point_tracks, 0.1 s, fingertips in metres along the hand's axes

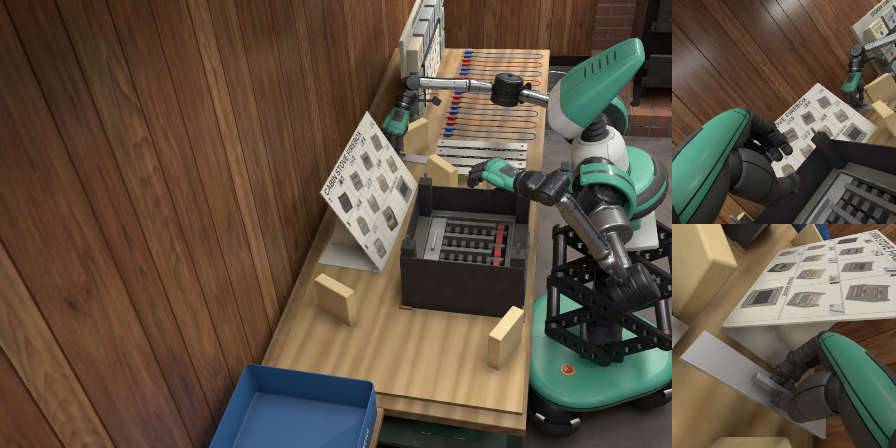R 196 -240 2270, -9 78 62, -38 55 -75, 2, tips 14 37 124, 24 54 126, 5 55 125, -10 41 57, -22 40 52. L 367 -94 1702, -29 38 88, 59 79 -15, 22, tips 15 -28 124, 20 -66 125, 4 -66 125, -13 -66 122, -27 -68 109. Base. Camera 1360, -11 -77 -63
0: (399.9, 118.0, 2.196)
1: (395.7, 148.3, 2.278)
2: (393.5, 151.5, 2.262)
3 thumb: (0.014, 0.037, 0.124)
4 index: (0.024, 0.054, 0.126)
5 middle: (0.005, 0.055, 0.125)
6 ring: (-0.010, 0.041, 0.057)
7 little: (-0.022, 0.040, 0.052)
10: (508.8, 162.7, 1.596)
11: (489.4, 191.5, 1.699)
12: (478.8, 178.1, 1.705)
13 thumb: (0.015, -0.028, 0.124)
14 index: (0.020, -0.066, 0.125)
15 middle: (0.004, -0.066, 0.125)
16 ring: (-0.013, -0.066, 0.122)
17 little: (-0.027, -0.068, 0.109)
base: (0.000, 0.000, 0.000)

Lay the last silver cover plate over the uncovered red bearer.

0: (410.3, 104.0, 2.163)
1: (403.6, 135.0, 2.245)
2: (401.8, 137.8, 2.230)
3 thumb: (0.018, 0.061, 0.115)
4 index: (0.021, 0.041, 0.121)
5 middle: (0.005, 0.045, 0.120)
6 ring: (-0.010, 0.042, 0.056)
7 little: (-0.021, 0.040, 0.052)
10: (509.2, 162.8, 1.596)
11: (489.7, 191.6, 1.698)
12: (479.1, 178.2, 1.705)
13 thumb: (0.014, -0.028, 0.124)
14 index: (0.020, -0.065, 0.125)
